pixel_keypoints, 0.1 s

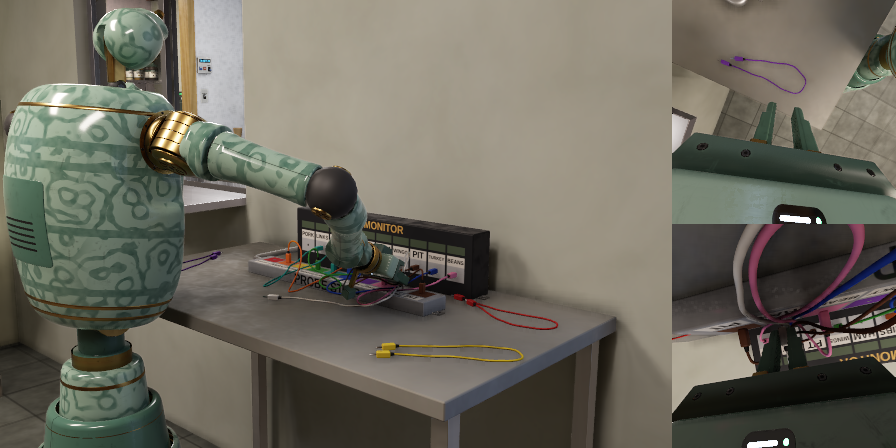R 149 127 1742, 61 38 70, -72 -12 69, 11. L -513 -142 2086, 25 97 2, -51 15 -85, 23. Base. Camera 1311, 0 -98 -18

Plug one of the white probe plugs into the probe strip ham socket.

R533558501566585503560583499 L304359500 B500500500
